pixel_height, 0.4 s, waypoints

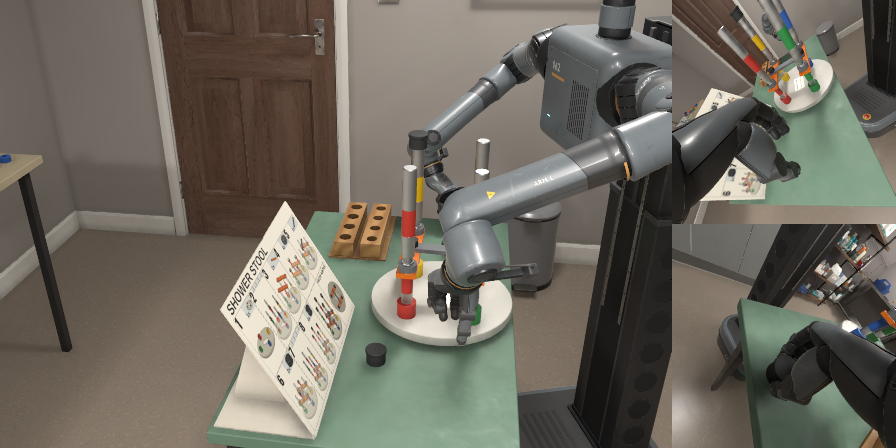R 297 895 1739, -1 100 1, 63 1 -78, 32, tips 17 21 123, 26 70 125, 6 70 124, -13 40 66. L 182 684 951, 0 100 0, 16 0 -99, 49, tips 17 -14 124, 26 -79 125, 6 -80 124, -13 -41 67. Base. Camera 916, -1 46 89, 100 3 0

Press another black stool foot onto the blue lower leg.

R449214034500500500483t505544482i498476492m500477491r500500495 L455323232500500500499t500500500i500500500m500500500r500500500 B500500500
